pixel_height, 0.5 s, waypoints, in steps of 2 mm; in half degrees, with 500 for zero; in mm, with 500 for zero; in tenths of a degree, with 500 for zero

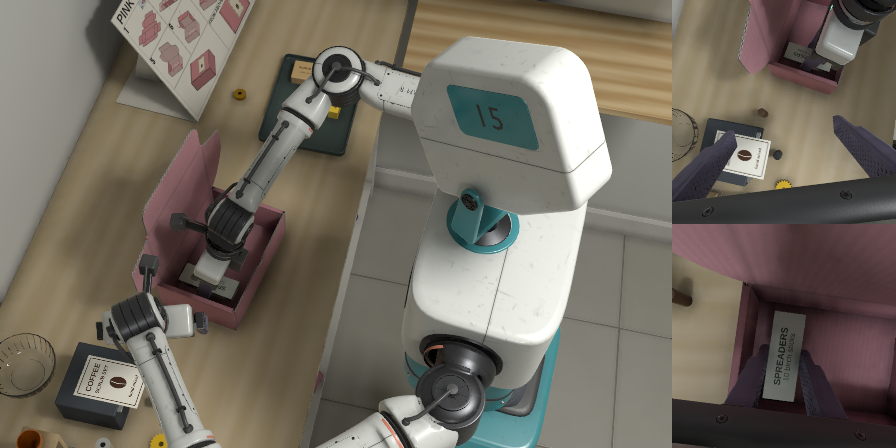R -203 1528 825, -23 97 9, 37 0 93, 39. L -259 1380 651, -4 93 37, 99 0 12, 128. Base. Camera 2399, 2 85 53, 100 -2 0

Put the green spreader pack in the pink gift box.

R211288419500501500510 L160329509500498500501 B500500500
